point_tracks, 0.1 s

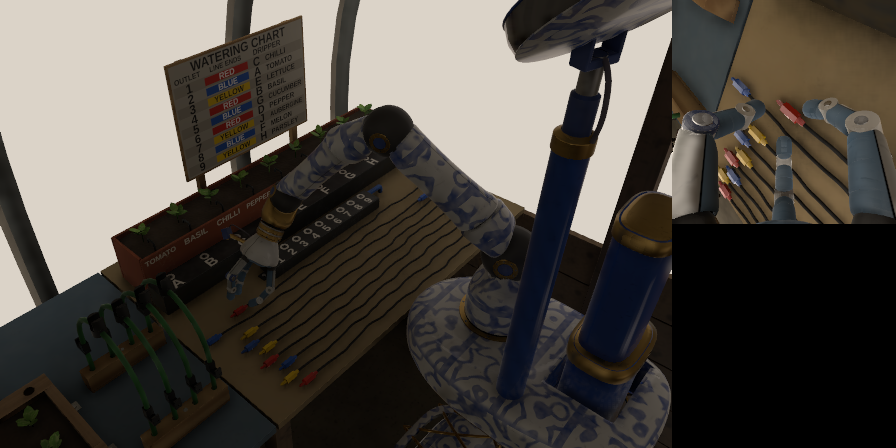R -217 162 1405, -42 89 15, 56 13 81, 44, tips 0 -30 146, 26 15 146, -26 15 147. Base. Camera 1037, -1 -79 -62
0: (261.4, 247.3, 1.387)
1: (230.5, 293.2, 1.379)
2: (249.7, 294.3, 1.431)
3: (0.000, -0.030, 0.146)
4: (0.026, 0.015, 0.146)
5: (-0.026, 0.015, 0.147)
base: (0.000, 0.000, 0.000)

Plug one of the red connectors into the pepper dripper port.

0: (259.3, 254.1, 1.389)
1: (230.2, 300.6, 1.383)
2: (246.8, 301.0, 1.429)
3: (0.000, -0.026, 0.146)
4: (0.022, 0.013, 0.146)
5: (-0.021, 0.012, 0.147)
